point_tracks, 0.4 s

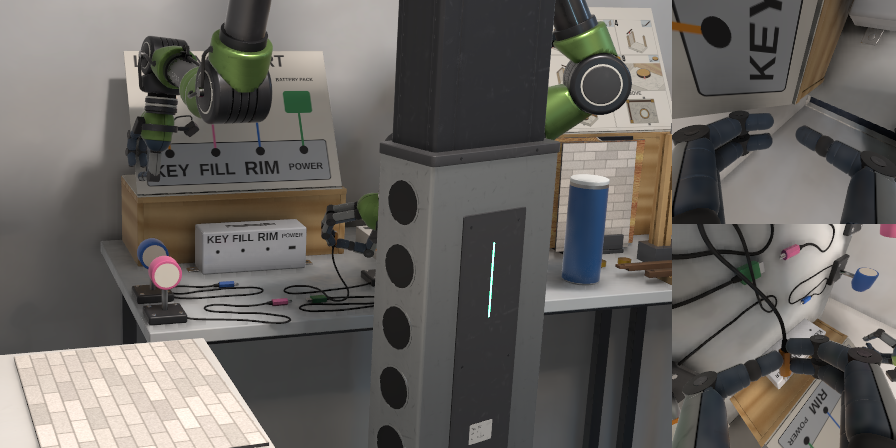R -9 36 2052, -77 48 41, -63 -61 -48, 4, tips 0 -10 126, 12 11 130, -12 12 130. L -377 -99 2138, -39 69 61, 34 72 -61, 21, tips 0 20 130, 12 -18 130, -12 -18 130. Base. Camera 644, 4 -97 -25
0: (382.1, 210.8, 2.002)
1: (334.3, 246.4, 2.057)
2: (326.1, 238.7, 2.046)
3: (0.000, -0.010, 0.126)
4: (0.012, 0.011, 0.130)
5: (-0.012, 0.012, 0.130)
10: (156.3, 124.5, 2.066)
11: (140.3, 179.0, 2.126)
12: (135.3, 163.9, 2.151)
13: (0.000, 0.020, 0.130)
14: (0.012, -0.018, 0.130)
15: (-0.012, -0.018, 0.130)
base: (0.000, 0.000, 0.000)

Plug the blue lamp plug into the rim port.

0: (386.2, 211.0, 1.999)
1: (336.5, 244.9, 2.053)
2: (329.8, 237.9, 2.044)
3: (0.000, 0.005, 0.116)
4: (0.012, -0.003, 0.122)
5: (-0.012, -0.002, 0.122)
10: (172.0, 130.8, 2.074)
11: (152.3, 187.1, 2.122)
12: (160.2, 177.0, 2.156)
13: (0.000, 0.020, 0.129)
14: (0.012, -0.019, 0.130)
15: (-0.012, -0.019, 0.130)
